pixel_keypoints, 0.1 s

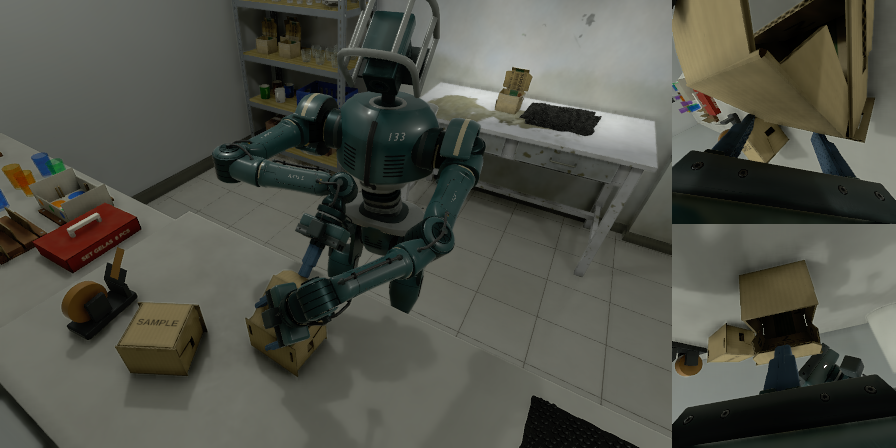R -69 106 847, -41 91 -10, 84 34 -43, 0. L -148 214 802, -56 41 72, 30 91 -28, 79. Base. Camera 782, 0 -79 -62

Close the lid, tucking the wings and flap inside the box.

R489504503463572504472579501 L456629500435684501424615502 B500500500
